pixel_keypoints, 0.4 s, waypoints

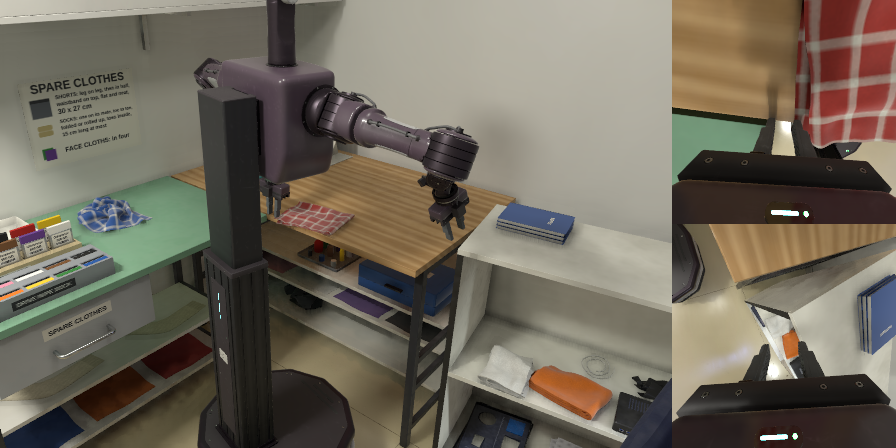R 335 18 1569, 31 71 63, 71 -62 34, 40. L -227 -43 2027, -8 88 47, 79 34 -52, 25. Base. Camera 1661, 2 -90 -43

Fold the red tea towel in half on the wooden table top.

R609461500610518500624498500 L429412512438460504430458506 B500500500
